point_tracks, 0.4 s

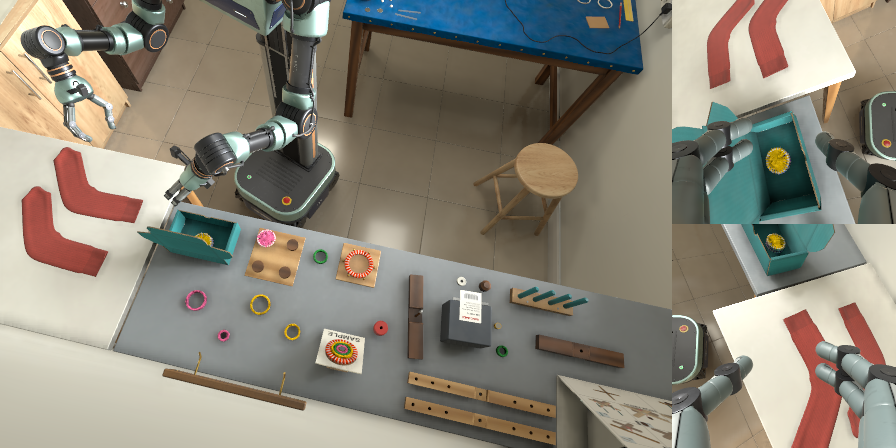R -672 -265 1085, 23 79 57, -56 59 -58, 59, tips 0 -39 146, 12 38 147, -12 38 147. L -405 -93 1025, -59 27 76, 48 -64 60, 59, tips 0 39 145, 12 -38 146, -12 -38 147. Base. Camera 1131, 3 -38 -92
0: (71.0, 87.2, 1.017)
1: (110.1, 123.1, 1.108)
2: (84.2, 135.6, 1.062)
3: (0.000, -0.039, 0.146)
4: (0.012, 0.038, 0.147)
5: (-0.012, 0.038, 0.147)
10: (198.0, 171.6, 0.934)
11: (193.9, 179.6, 1.049)
12: (172.7, 197.1, 1.002)
13: (0.000, 0.039, 0.145)
14: (0.012, -0.038, 0.146)
15: (-0.012, -0.038, 0.147)
base: (0.000, 0.000, 0.000)

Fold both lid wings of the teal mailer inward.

0: (70.7, 88.0, 1.017)
1: (109.8, 123.8, 1.109)
2: (83.8, 136.4, 1.062)
10: (197.5, 172.7, 0.935)
11: (193.5, 180.5, 1.050)
12: (172.3, 198.1, 1.002)
13: (0.000, 0.038, 0.145)
14: (0.012, -0.037, 0.146)
15: (-0.012, -0.037, 0.147)
base: (0.029, -0.007, 0.149)
